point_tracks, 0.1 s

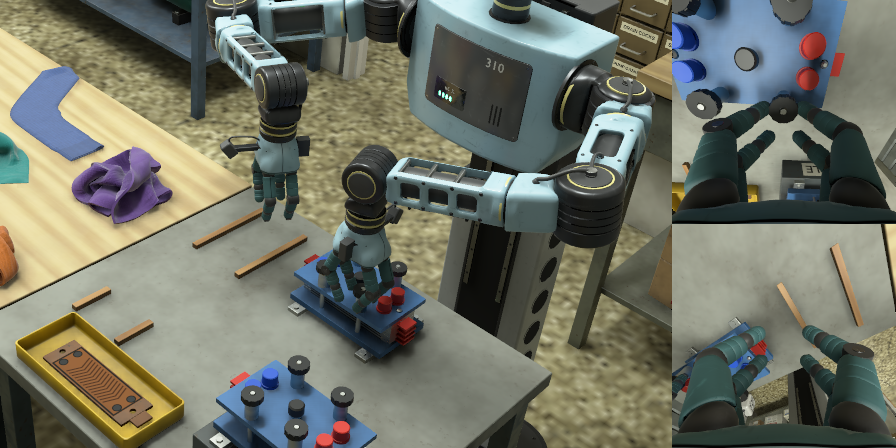R -104 -35 1721, -8 81 58, -27 -58 77, 38, tips 18 -27 131, 19 27 131, -19 27 131, -19 -27 131. L 31 108 1604, -8 81 58, 77 42 -48, 25, tips 19 20 132, 19 -21 132, -19 -18 132, -19 18 131. Base. Camera 1125, 9 -81 -58
0: (276.4, 140.4, 1.652)
1: (276.7, 212.0, 1.699)
2: (268.9, 192.4, 1.744)
3: (0.018, -0.027, 0.131)
4: (0.019, 0.027, 0.131)
5: (-0.019, 0.027, 0.131)
6: (-0.019, -0.027, 0.131)
10: (362.7, 230.3, 1.534)
11: (366.4, 299.4, 1.593)
12: (344.0, 286.4, 1.614)
13: (0.019, 0.020, 0.132)
14: (0.019, -0.021, 0.132)
15: (-0.019, -0.018, 0.132)
16: (-0.019, 0.018, 0.131)
base: (0.000, 0.000, 0.000)

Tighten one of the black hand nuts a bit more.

0: (273.1, 137.6, 1.658)
1: (281.8, 206.8, 1.713)
2: (257.8, 191.5, 1.743)
5: (-0.019, 0.026, 0.130)
10: (362.6, 230.2, 1.534)
11: (361.7, 296.7, 1.597)
12: (348.4, 289.0, 1.610)
13: (0.019, -0.007, 0.117)
14: (0.019, 0.019, 0.107)
15: (-0.019, 0.020, 0.107)
16: (-0.019, -0.020, 0.107)
